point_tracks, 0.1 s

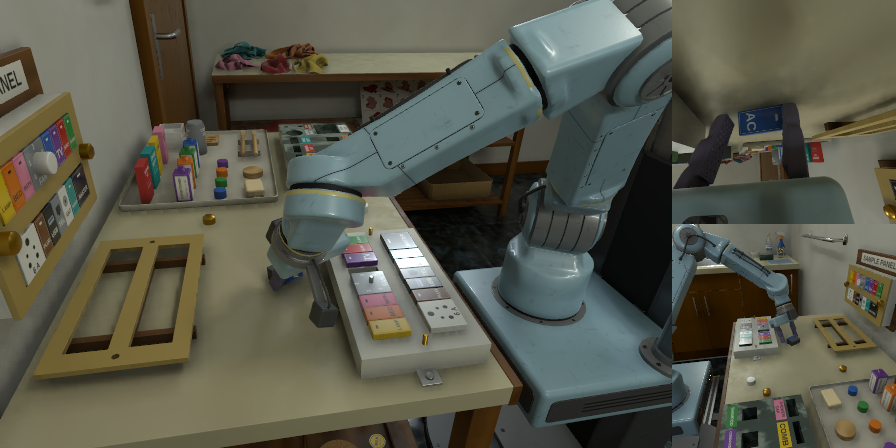R -77 78 621, -34 57 75, -76 30 -58, 51. Camera 388, 2 -87 -48
0: (304.7, 231.1, 0.531)
1: (299.8, 270.1, 0.642)
2: (257.1, 289.3, 0.601)

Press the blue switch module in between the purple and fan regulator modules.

0: (304.6, 230.9, 0.531)
1: (296.0, 271.7, 0.638)
2: (261.2, 287.3, 0.605)
